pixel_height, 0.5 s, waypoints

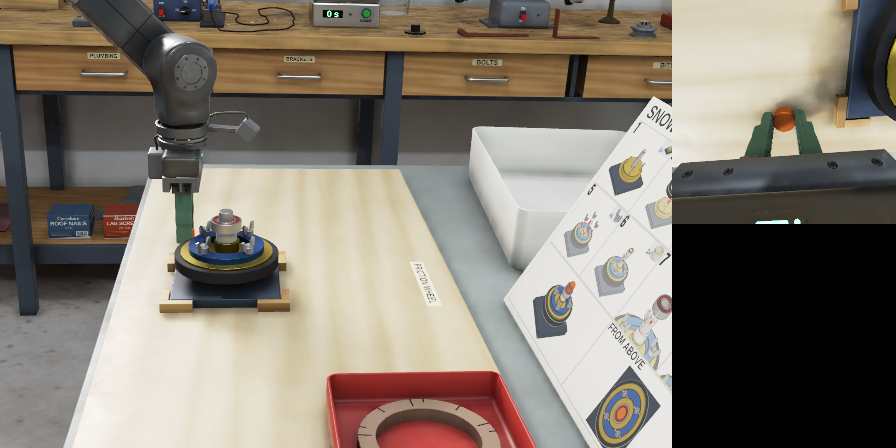R -190 469 1139, 0 100 0, 9 0 -100, 24. Base. Camera 500, 1 37 93, 100 -4 0

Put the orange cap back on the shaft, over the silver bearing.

R185172115500500500477 B500500500
